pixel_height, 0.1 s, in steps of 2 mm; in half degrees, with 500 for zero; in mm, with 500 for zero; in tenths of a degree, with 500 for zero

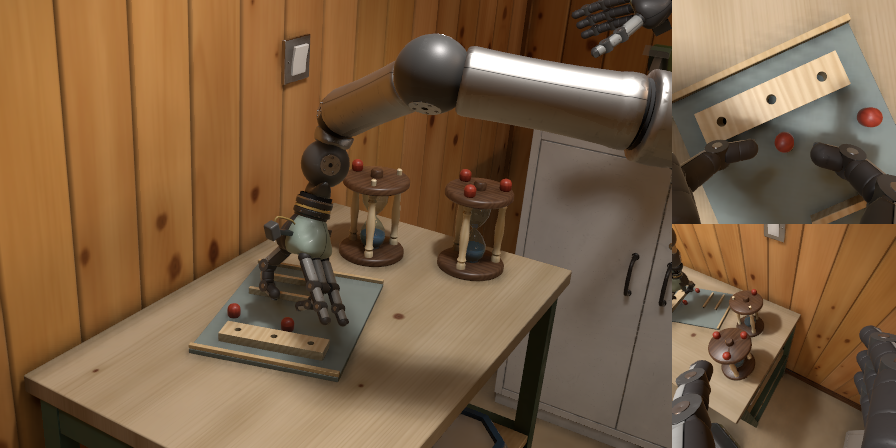R 493 288 1577, -83 55 13, 6 -15 99, 126, tips 0 -75 145, 23 74 147, 0 74 147, -23 74 147. L -47 661 1173, -22 92 -32, -73 6 68, 42, tips 0 31 129, 23 -103 129, 0 -29 131, -23 -101 131. Base. Camera 1558, 2 40 91, 100 -5 0

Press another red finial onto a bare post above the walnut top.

R591035635500500500500 L285305447500500500501t500500501i500501501m500500500r500498498 B500500500
